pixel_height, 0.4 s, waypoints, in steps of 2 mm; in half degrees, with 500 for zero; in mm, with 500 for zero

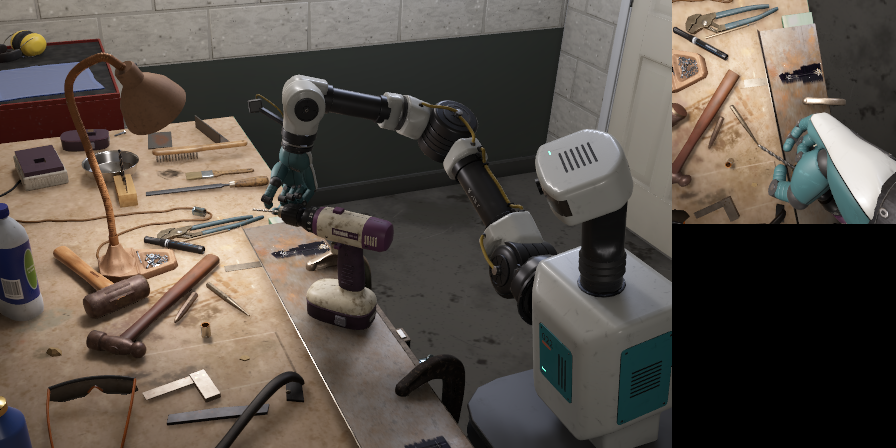R -116 693 1289, -40 71 -58, 27 69 67, 11, tips 19 28 106, 19 64 108, 6 44 65, -10 41 58, -22 40 52. Camera 1800, 1 48 88, 100 -1 0

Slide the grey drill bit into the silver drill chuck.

R270213553500500500510t498494500i499508500m500500508r500499505l500498506
